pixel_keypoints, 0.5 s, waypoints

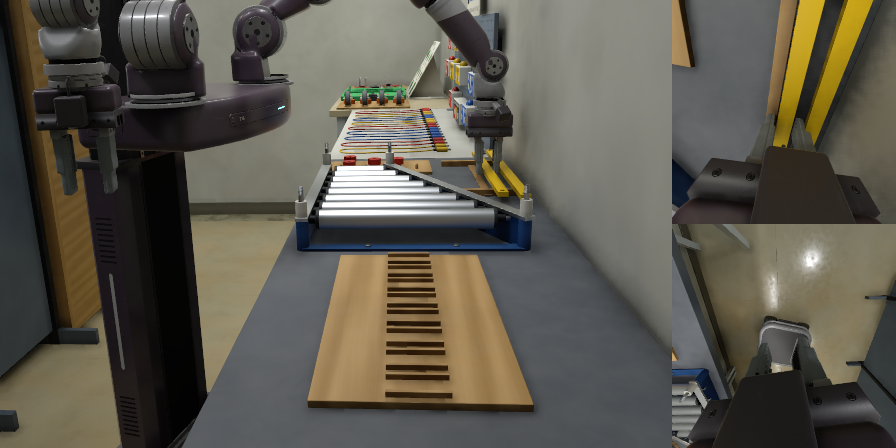R -318 -53 846, 3 96 28, -100 5 -7, 40. L 337 -124 1454, 3 96 28, 100 -1 -9, 27. Base. Camera 325, -3 -96 -28

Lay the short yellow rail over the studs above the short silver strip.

R242298500279436500232440500 L651335500654415501645416499 B500500500
